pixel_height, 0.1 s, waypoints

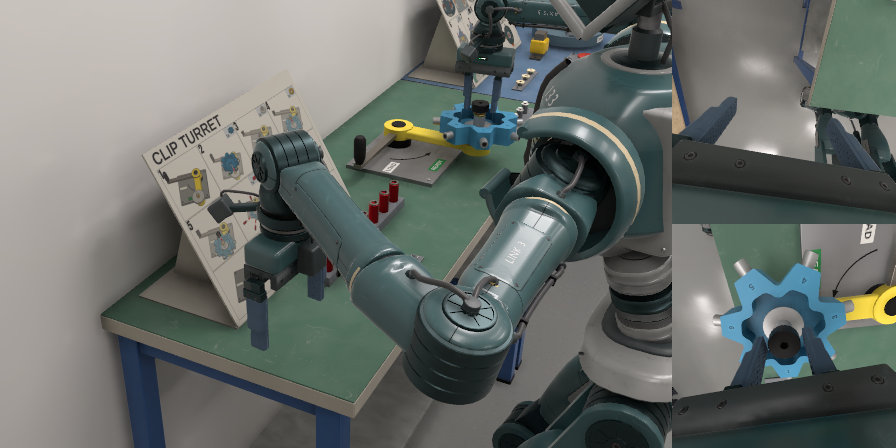R 305 662 1653, 0 100 1, -94 -1 35, 44. L -53 618 853, -1 100 1, 53 0 85, 110. Base. Camera 798, 0 50 87, 100 -1 0

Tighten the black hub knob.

R480104136500393499500 L288312181499500499500 B500500500
